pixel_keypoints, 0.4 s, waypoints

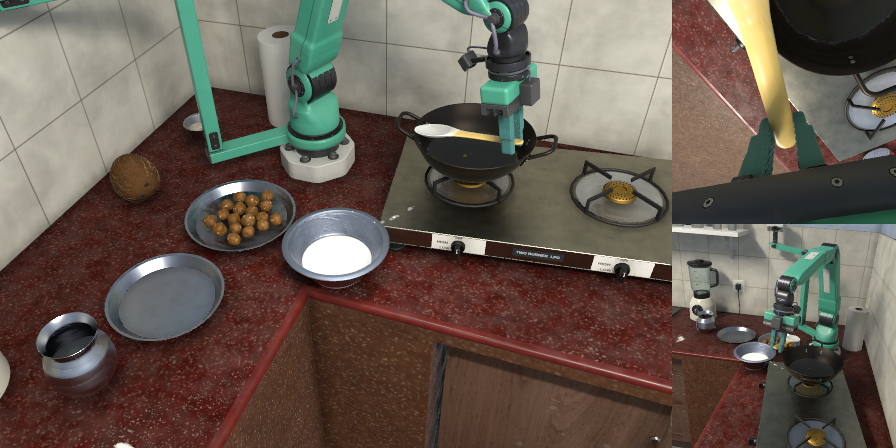R 298 -138 1064, 19 83 53, 61 -52 59, 21. Camera 867, -5 -76 -65

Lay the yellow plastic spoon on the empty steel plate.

R603350486599448500606440488
